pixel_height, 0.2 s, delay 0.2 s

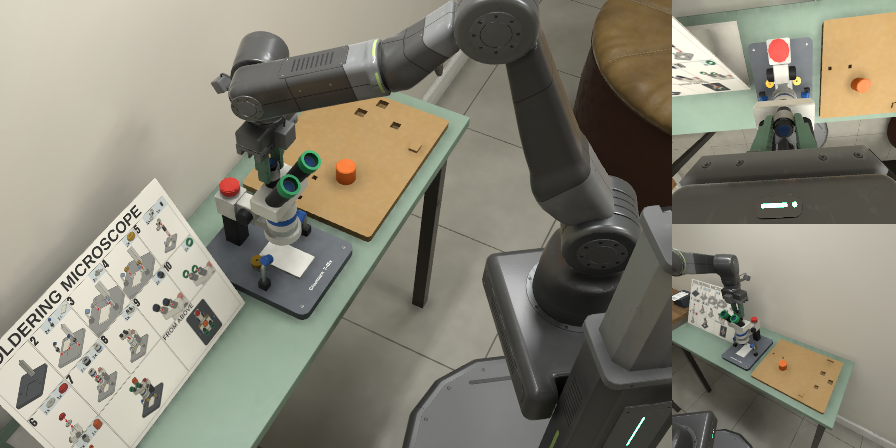R -117 991 947, 0 100 0, 50 0 87, 29. Base. Camera 1236, -1 77 64, 100 1 0

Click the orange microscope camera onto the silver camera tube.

R270167247500500500515
